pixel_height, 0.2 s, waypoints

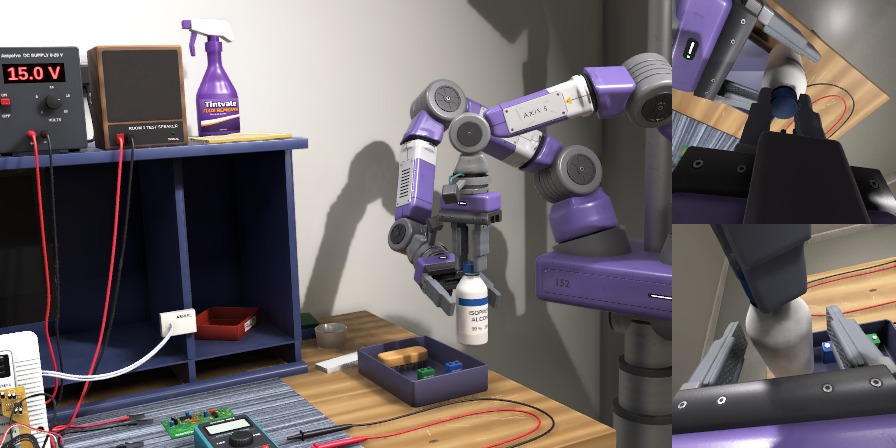R 219 353 1311, 38 36 -85, -92 0 -40, 82. L 219 286 1312, 0 100 0, 76 0 -65, 26. Camera 494, -1 16 99, 100 4 0

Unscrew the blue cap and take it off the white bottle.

R473303138500500500500 L470262209500500500474
